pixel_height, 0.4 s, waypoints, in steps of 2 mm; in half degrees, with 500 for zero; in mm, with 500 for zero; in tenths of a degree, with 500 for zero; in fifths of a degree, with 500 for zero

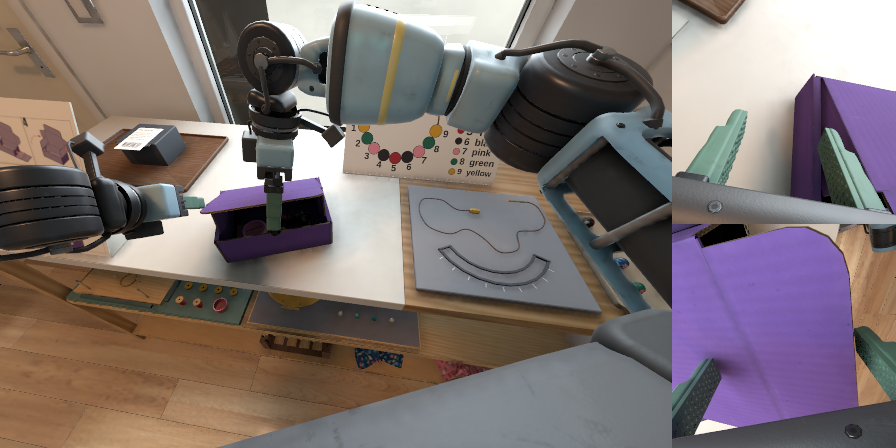R -108 292 305, -18 97 -17, 19 -13 -97, 108. L -287 314 315, -2 70 71, 99 -10 12, 58. Base. Head -13 49. Camera 1263, 0 76 65, 100 0 0

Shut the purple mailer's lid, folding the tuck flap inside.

R276213474508500502499 L183184475463511483523 B500500500
